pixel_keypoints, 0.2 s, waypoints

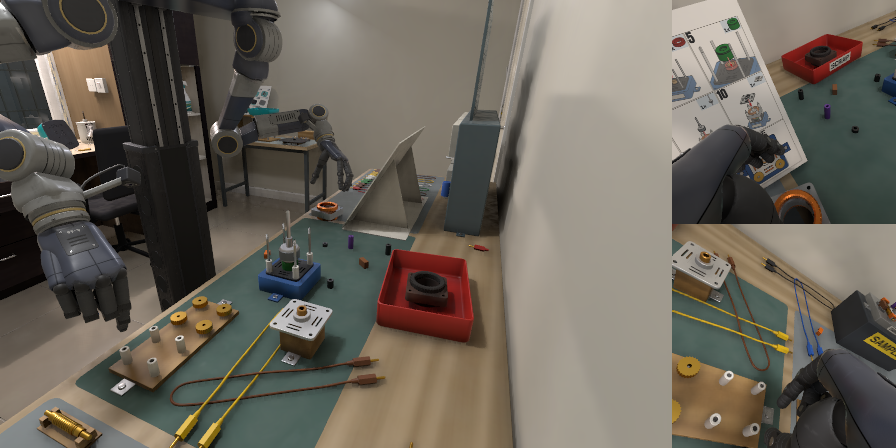R -311 130 474, -2 92 39, 77 26 -58, 11, tips 15 28 124, 15 65 126, 6 43 74, -10 40 66, -22 39 60. L -26 -126 1042, -25 97 3, -82 -23 52, 96, tips 15 9 124, 21 -102 125, 4 -102 125, -13 -103 121, -27 -101 104. Base. Camera 1202, 2 -92 -39

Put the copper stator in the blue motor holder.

R258522500277630497284642503t500500500i500500500m500500500r500500499l500500500 L500388505t500500500i500500500m500500500r500500500l500498500 B500500500
